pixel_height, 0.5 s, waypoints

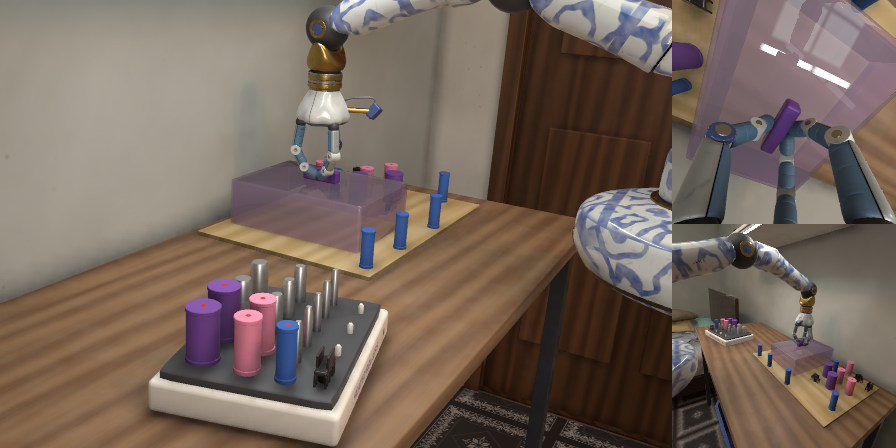R -9 337 1317, 0 100 1, -50 1 -87, 14, tips 0 -21 146, 9 8 143, -7 9 144. Base. Camera 445, 2 31 95, 100 -6 0

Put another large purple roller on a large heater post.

R319170109500500500527t500486500i517507502m481509502 B500500500
